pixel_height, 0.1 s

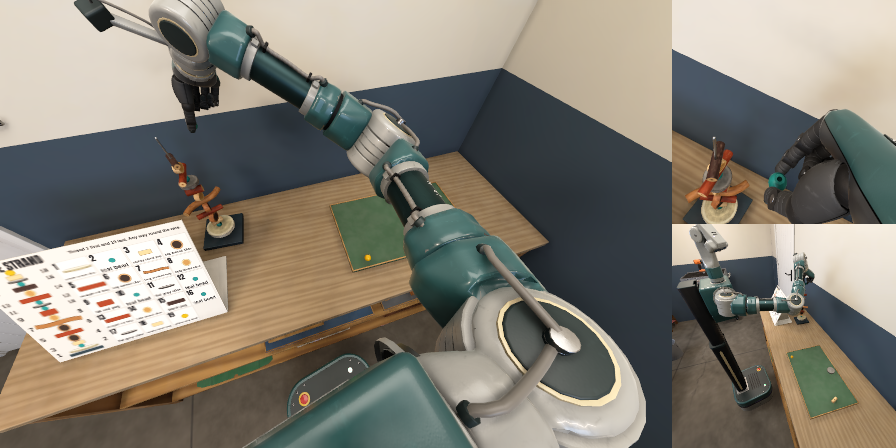R -307 265 452, -32 93 -15, -38 2 92, 5, tips 16 32 125, 15 61 126, 7 43 70, -10 41 62, -21 40 57. Base. Head -28 55. Camera 689, 0 82 57, 100 0 0

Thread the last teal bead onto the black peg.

R168118430501484501495t500504499i501495498m500500500r500500500l501500500 B500500500 E500500
